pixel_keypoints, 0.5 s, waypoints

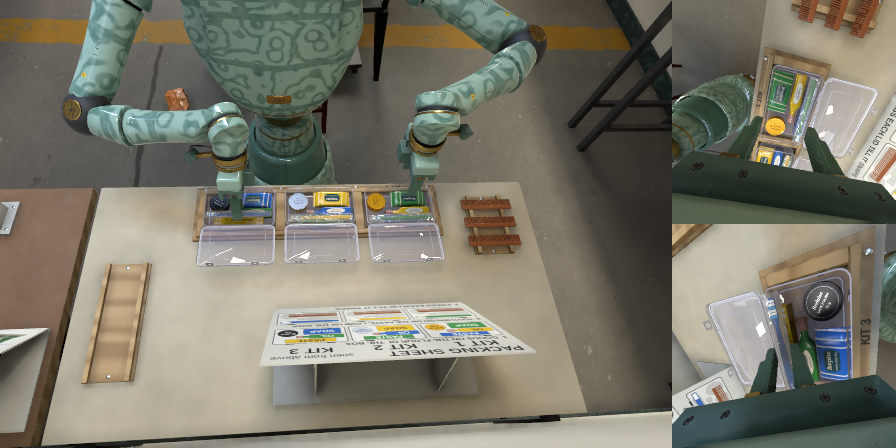R -222 -29 922, -4 77 64, -8 -64 77, 19. L 164 -102 903, -7 45 89, 6 89 -45, 60. Base. Camera 883, 6 -45 -89

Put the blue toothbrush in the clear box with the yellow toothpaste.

R397419515402497507404476519 L586379500 B500500500
